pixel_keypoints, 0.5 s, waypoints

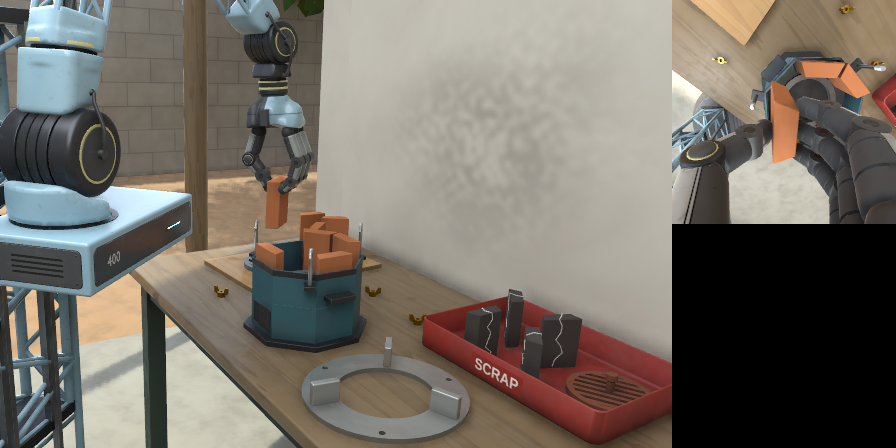R -119 -89 1383, 3 97 24, 96 3 -26, 20, tips 0 -22 175, 30 21 177, 0 21 178, -30 20 178. Base. Camera 576, 5 -96 -26

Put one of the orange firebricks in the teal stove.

R431350479428438477440439481t500525489i500488496m500484495r500487496 B500500500
